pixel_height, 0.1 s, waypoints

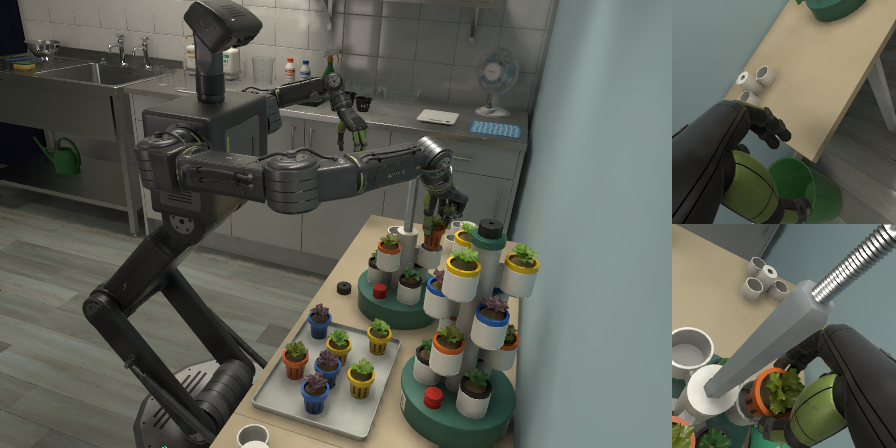R 253 499 1035, -1 100 2, 64 -1 77, 46, tips 16 14 125, 24 75 125, 7 75 125, -10 42 56, -22 42 51. L 73 521 1625, 0 100 0, -66 0 75, 62, tips 15 -9 125, 24 -85 125, 6 -85 125, -10 -40 66, -21 -39 59. Base. Camera 734, 2 44 90, 100 -6 0

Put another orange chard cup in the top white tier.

R433230221499502499485t501513499i499494499m500495499r500499501l501500500 L348149212500500500501t500501500i500499500m501500500r500500500l499500500 B500500500
